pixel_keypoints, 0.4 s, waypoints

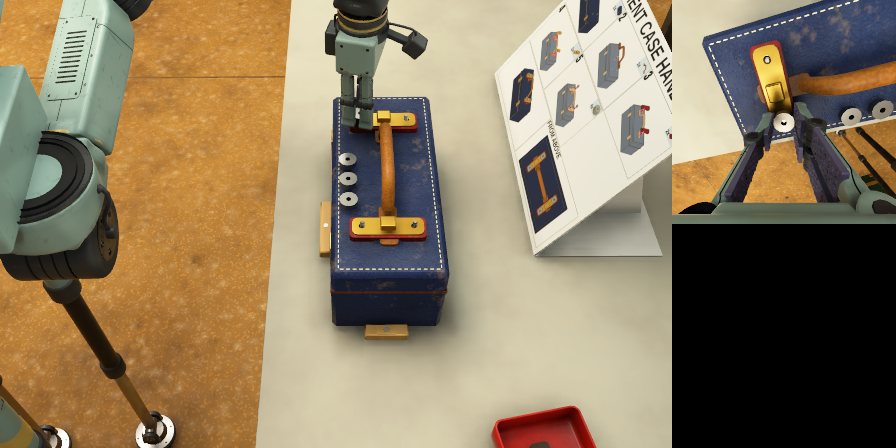R 35 -168 994, 1 62 78, -25 76 -60, 23. Base. Camera 1639, -1 -62 -78

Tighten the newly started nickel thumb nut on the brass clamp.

R525225500532318495514336505 B500500500
